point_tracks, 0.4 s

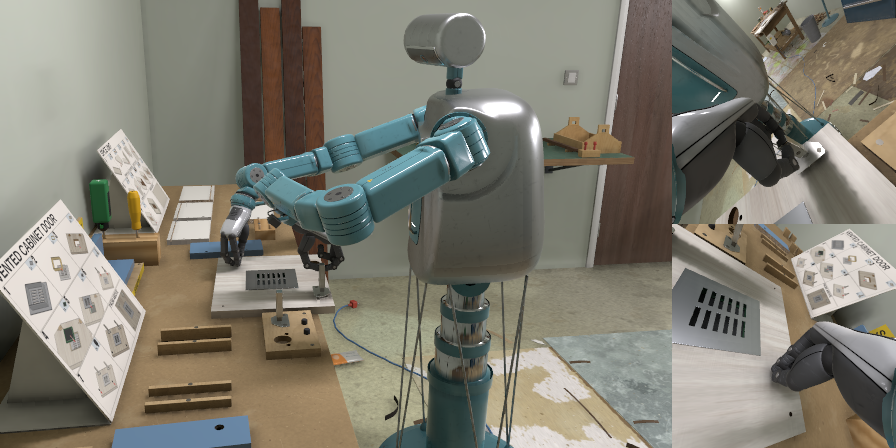R -253 94 1619, -1 96 29, -44 26 -86, 0, tips 14 39 124, 21 48 125, 4 49 125. L -31 109 1454, 1 96 29, -100 3 -8, 2, tips 18 -33 107, 18 -57 109, 6 -45 63. Base. Camera 602, 1 -96 -29
0: (233.5, 214.8, 1.583)
1: (237.6, 258.9, 1.627)
2: (233.1, 261.4, 1.610)
3: (0.014, 0.039, 0.124)
4: (0.021, 0.048, 0.125)
5: (0.004, 0.049, 0.125)
10: (320.9, 220.2, 1.419)
11: (316.7, 270.7, 1.453)
12: (326.5, 270.3, 1.454)
13: (0.018, -0.033, 0.107)
14: (0.018, -0.057, 0.109)
15: (0.006, -0.045, 0.063)
base: (0.000, 0.000, 0.000)

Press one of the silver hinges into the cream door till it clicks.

0: (233.6, 215.3, 1.584)
1: (237.7, 259.3, 1.628)
2: (233.1, 261.8, 1.611)
3: (0.014, 0.042, 0.123)
4: (0.021, 0.049, 0.125)
10: (321.0, 222.2, 1.420)
11: (317.1, 272.7, 1.454)
12: (326.1, 272.3, 1.455)
13: (0.020, -0.051, 0.096)
14: (0.023, -0.039, 0.096)
